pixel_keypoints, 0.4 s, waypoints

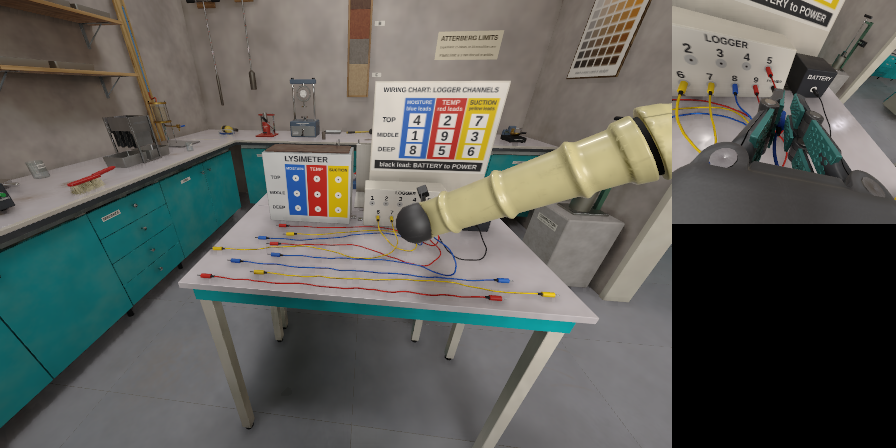R 283 -20 745, 48 -8 87, 86 23 -46, 11. Base. Camera 1319, 0 -88 -47

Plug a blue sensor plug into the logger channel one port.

R550483556545476557551477573 B500500500
